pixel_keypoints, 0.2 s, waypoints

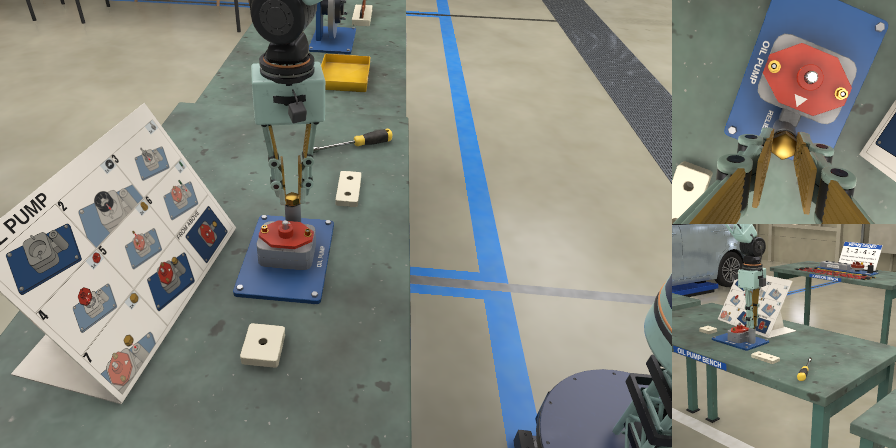R -85 -66 1000, -2 78 63, -99 7 -12, 24. Camera 691, 2 -78 -63

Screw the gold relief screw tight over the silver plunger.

R453367500465450494446446505
